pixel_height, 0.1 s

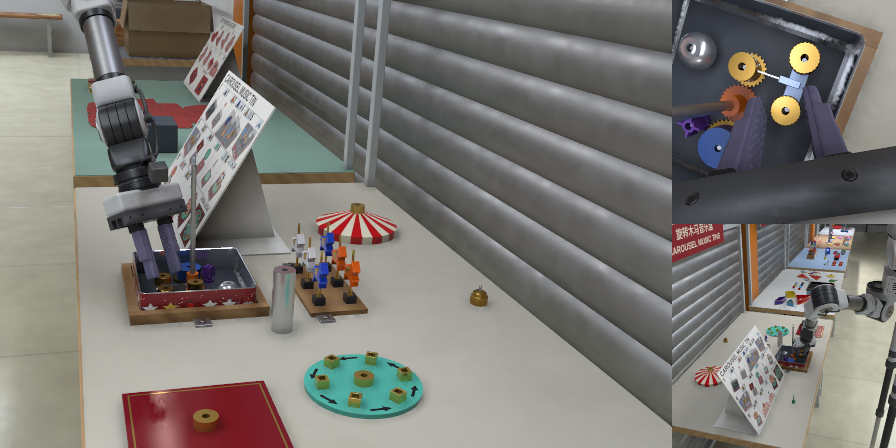R -228 458 1123, 34 89 -30, -66 0 -75, 31. Base. Camera 509, 2 31 95, 100 -7 0

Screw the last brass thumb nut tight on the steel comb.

R163267051500456500500 B500500500
